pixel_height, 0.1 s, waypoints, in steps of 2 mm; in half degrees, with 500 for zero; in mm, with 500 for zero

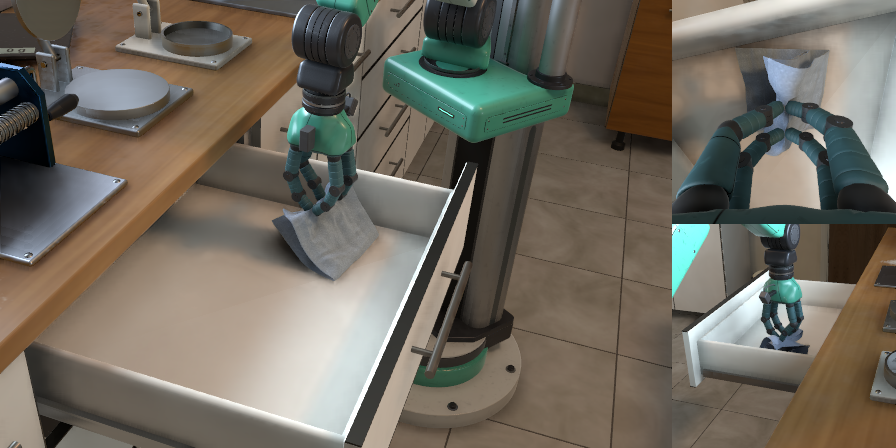R 7 612 996, 0 100 0, 88 0 -47, 0, tips 19 -7 146, 18 9 146, -18 8 147, -18 -7 147. Camera 1433, 3 55 84, 100 -5 0

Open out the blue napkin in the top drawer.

R315200409t500506497i500491497m500487495r500511495
